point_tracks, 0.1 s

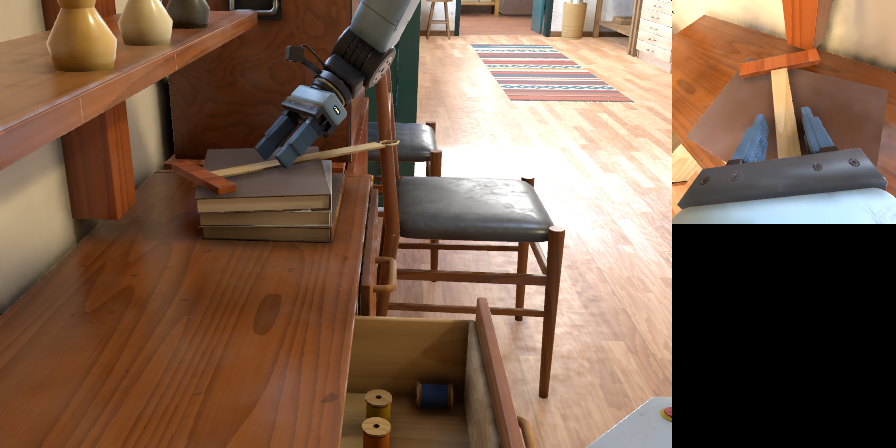R -96 -112 1137, -63 74 -22, -61 -29 74, 48. Camera 399, 0 -93 -36
0: (322.3, 98.4, 1.164)
1: (286.1, 157.0, 1.112)
2: (262.5, 147.5, 1.163)

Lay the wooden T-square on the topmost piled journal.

0: (325.7, 87.9, 1.161)
1: (297.0, 148.9, 1.093)
2: (259.1, 134.7, 1.174)
